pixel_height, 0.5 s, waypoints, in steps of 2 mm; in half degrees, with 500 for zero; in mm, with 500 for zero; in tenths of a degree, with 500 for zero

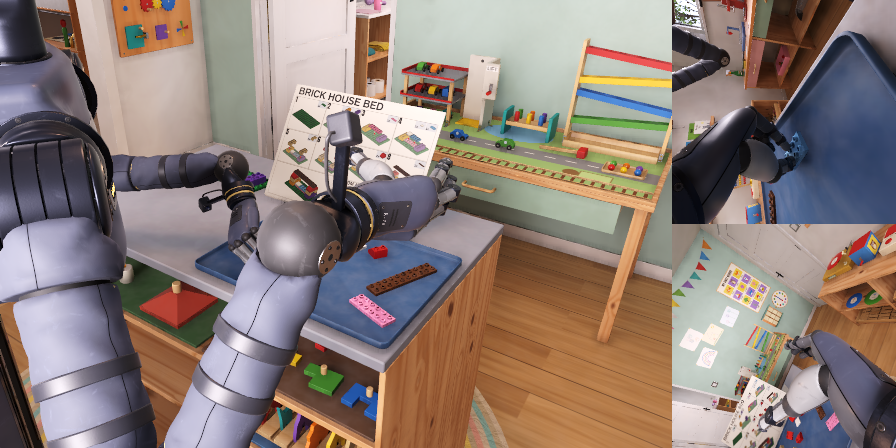R 77 248 623, 0 -3 100, 98 19 1, 96, tips 15 -12 123, 21 106 124, 4 106 125, -13 107 122, -28 104 102. L -130 617 964, 62 77 -17, 27 0 96, 1, tips 15 -35 124, 16 -58 125, 6 -44 74, -10 -40 66, -21 -39 59. Base. Camera 1421, 1 47 88, 100 -2 0

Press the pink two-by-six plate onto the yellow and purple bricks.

R397159587 L269257411500500500499t500499501i500500500m500500500r500500500l500500500 B500500500
